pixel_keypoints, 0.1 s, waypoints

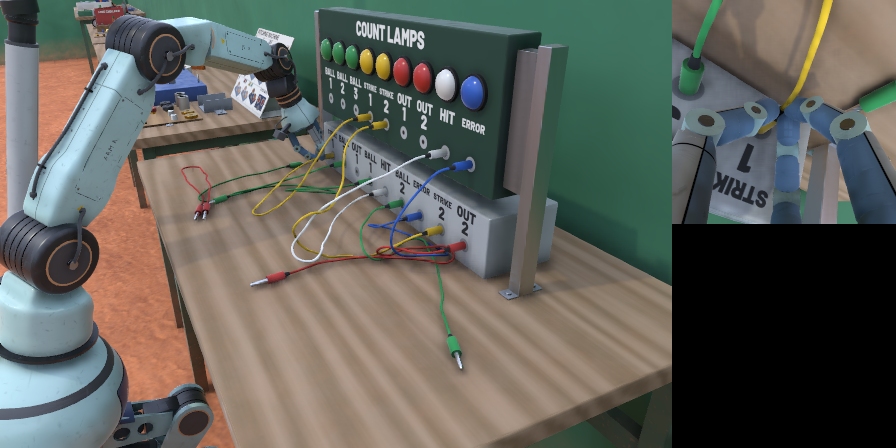R -44 -174 1351, 40 75 52, -48 -31 82, 3, tips 0 -13 146, 9 4 148, -1 5 145. Base. Camera 473, -3 -90 -43

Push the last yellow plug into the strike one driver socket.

R460334501486399493476393508t500489500i511508498m482507501 B500500500
